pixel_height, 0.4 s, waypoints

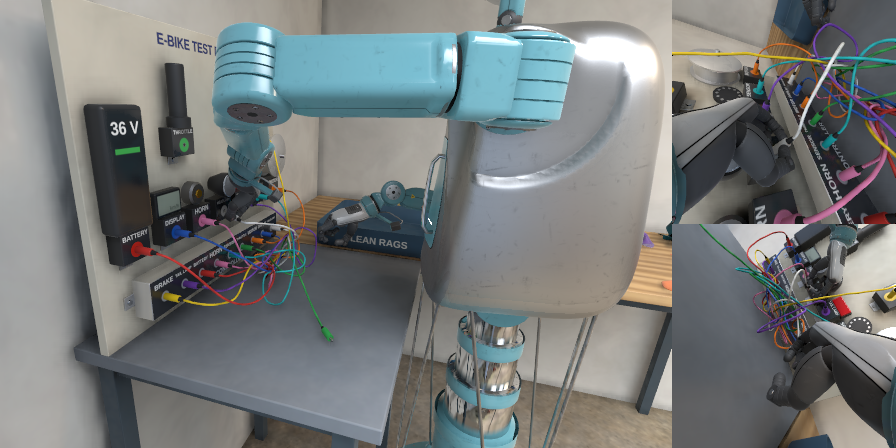R -4 376 1006, -44 88 15, -83 -34 -44, 12, tips 17 28 106, 17 66 108, 6 44 74. L -227 268 845, -50 86 6, -12 0 -99, 0, tips 15 -36 105, 19 -56 109, 7 -45 63. Base. Camera 429, 1 30 95, 100 -4 0

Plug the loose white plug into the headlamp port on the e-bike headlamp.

R328243052500500500501t500500500i500500500m500500500 L230216169501499507501t506477486i505523483m500500500 B500500500
